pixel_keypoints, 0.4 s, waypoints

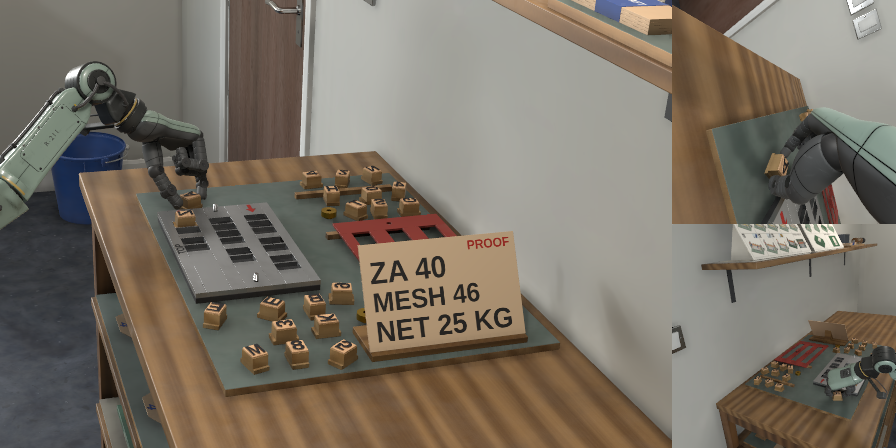R -262 -53 1994, 33 94 7, 70 -30 64, 20, tips 20 28 149, 20 82 150, 8 53 76, -13 51 68. Base. Camera 819, 5 -91 -41

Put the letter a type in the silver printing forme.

R329340496341442494364430497t500494500i499508500m499499514r500498511 B500500500
